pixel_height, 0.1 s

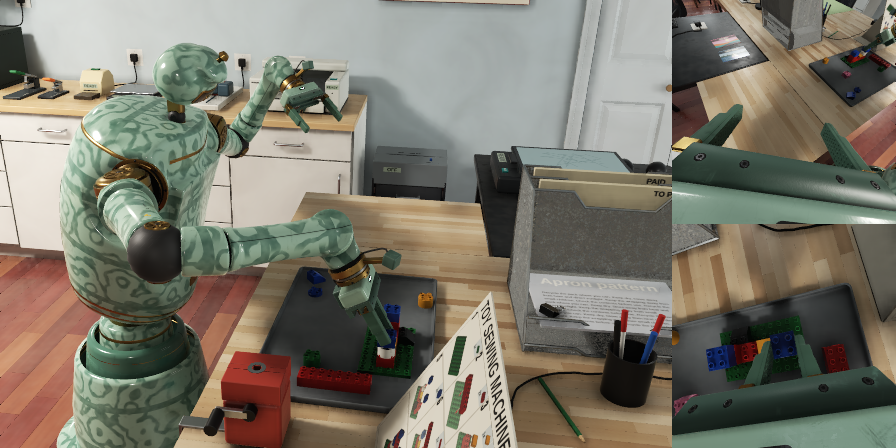R 100 646 1026, 48 87 -8, -17 0 -99, 30. L -29 457 1784, 61 56 -57, -73 11 -67, 110. Base. Camera 720, 1 39 92, 100 -2 0

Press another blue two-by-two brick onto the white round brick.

R383334070500500500470 L321121263 B500500500
